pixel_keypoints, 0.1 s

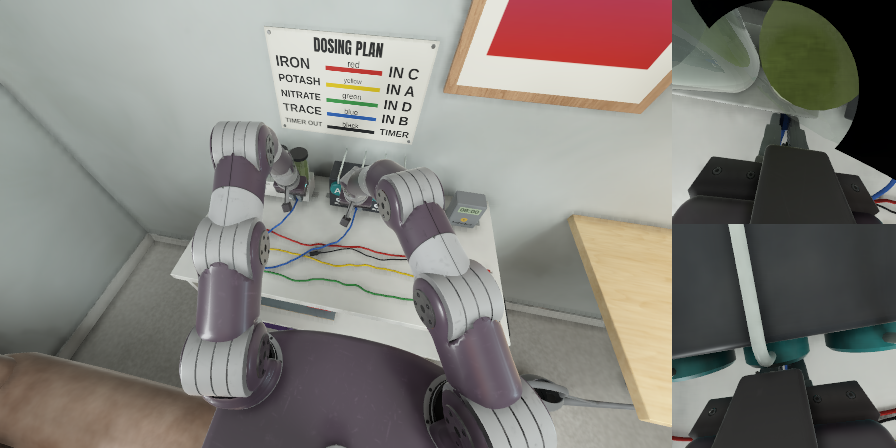R 69 -60 914, 8 20 98, 98 17 -12, 13. L -131 -94 938, 7 28 96, 98 16 -12, 14. Base. Camera 753, 0 -59 -81

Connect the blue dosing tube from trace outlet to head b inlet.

R519456499517472499522473501 L453436499464459501458457499 B501500500
